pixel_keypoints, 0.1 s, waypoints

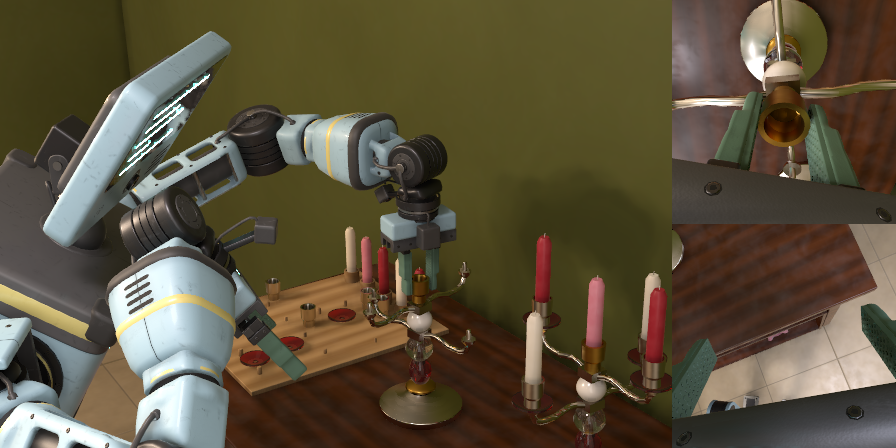R -68 142 1213, 57 67 48, 34 33 -88, 110. L 133 96 1646, 4 93 37, 92 -18 34, 33. Base. Camera 928, -4 -93 -37

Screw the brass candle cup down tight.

R378580501426644500458715500 L581484500593585497569590502 B500500500
